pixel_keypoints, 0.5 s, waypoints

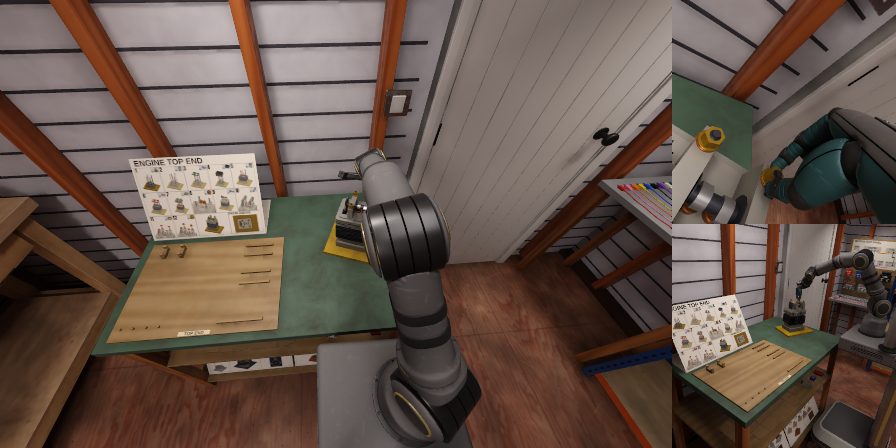R 121 -90 765, 0 64 76, 48 -67 57, 1, tips 9 30 104, 14 49 105, 6 38 52. Base. Camera 745, 0 -65 -76

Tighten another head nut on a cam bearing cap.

R542410501536461497539452504t500492500i500507500m500499502 B500500500
